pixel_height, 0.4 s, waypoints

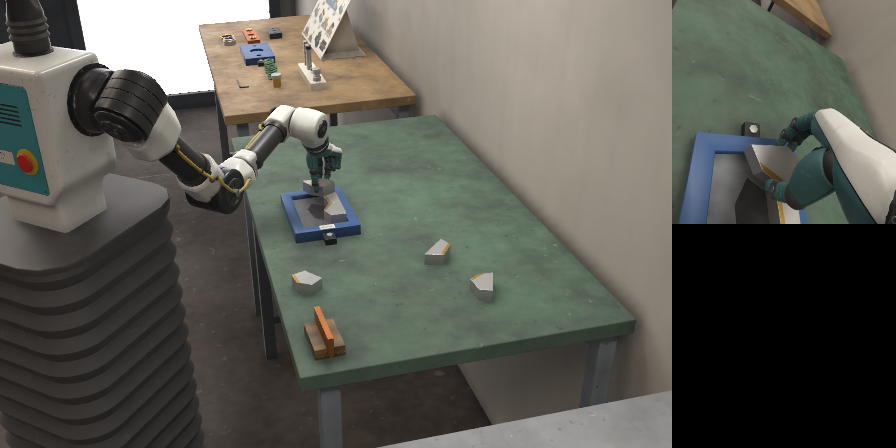R -70 849 1780, 0 100 0, 27 0 96, 40, tips 15 19 124, 24 72 125, 6 75 126, -10 42 56, -22 42 51. Base. Camera 918, -2 48 88, 100 3 0

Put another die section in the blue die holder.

R319184061500500500485t501526493i498488497m500486496r500500500l500500500 B500500500
